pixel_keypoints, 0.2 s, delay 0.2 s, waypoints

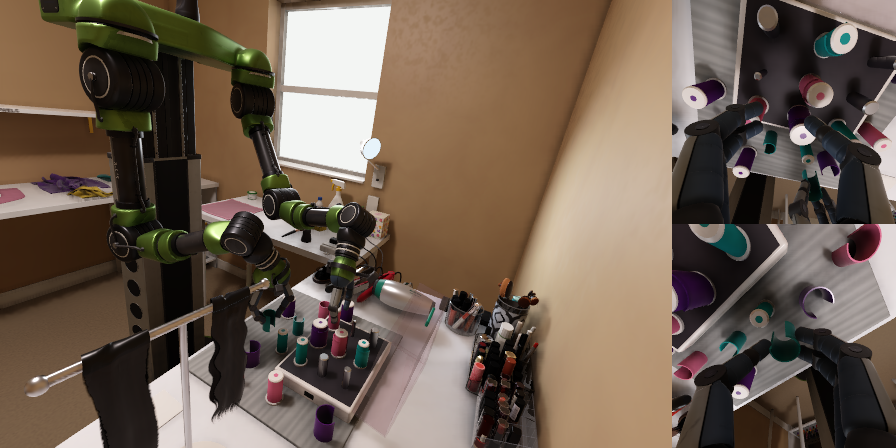R -167 227 763, -12 94 32, -88 5 -47, 25, tips 0 -22 145, 12 20 146, -12 20 146. L 7 221 775, -10 94 34, -32 29 -90, 45, tips 0 31 146, 12 -31 147, -12 -31 147. Base. Camera 593, 12 -94 -32

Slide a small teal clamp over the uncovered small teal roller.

R465556401466624402455628410t500505499i500495498m500496498 L497539636489605628495585629t500500500i500500500m500500500 B500500500
